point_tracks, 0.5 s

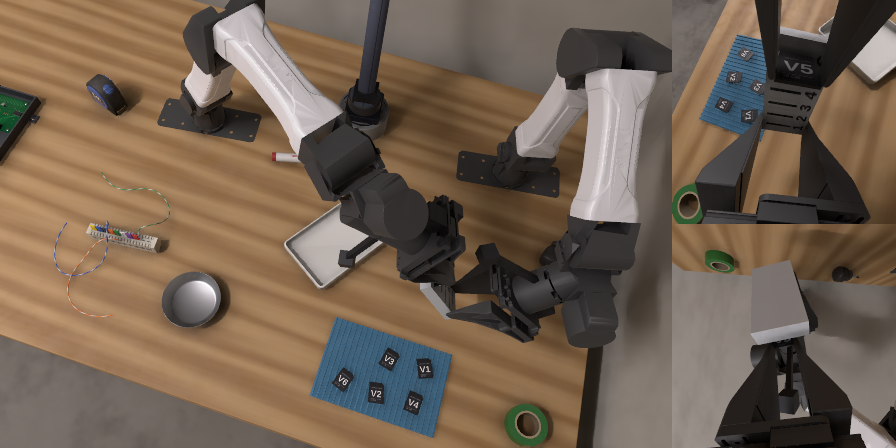R 156 70 772, 83 39 40, 8 -79 61, 23. L 179 117 831, -70 40 59, 12 -75 65, 43. Camera 908, 3 -43 -90
0: (377.6, 240.1, 0.724)
1: (446.2, 285.5, 0.759)
2: (445.0, 259.6, 0.785)
10: (524.6, 272.6, 0.760)
11: (452.6, 282.5, 0.851)
12: (453.4, 317.7, 0.810)

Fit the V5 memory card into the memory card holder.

0: (377.0, 240.6, 0.724)
1: (444.8, 286.8, 0.759)
2: (444.0, 261.8, 0.785)
10: (524.5, 272.5, 0.760)
11: (452.6, 285.2, 0.848)
12: (453.3, 314.8, 0.814)
